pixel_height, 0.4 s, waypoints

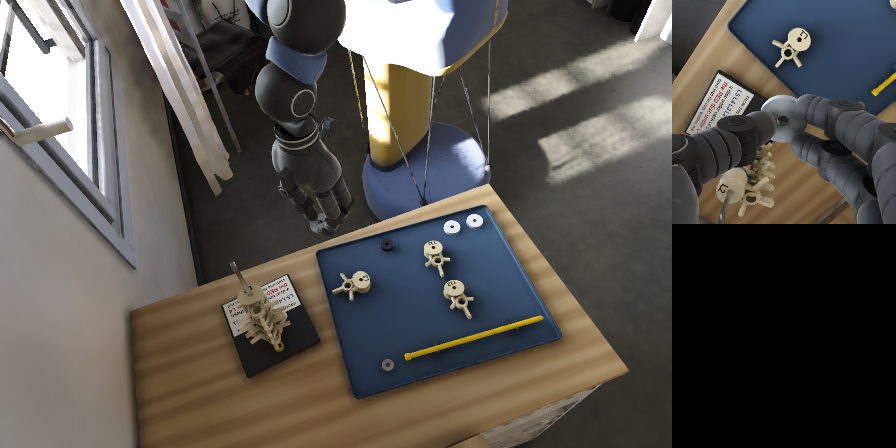R -101 621 466, 1 100 0, 83 -1 -56, 11, tips 0 -17 177, 15 17 179, -15 16 179. Base. Camera 935, -9 81 58, 99 11 0

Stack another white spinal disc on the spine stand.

R242235376499513501489t500514494i500487495m500488495 B500500500
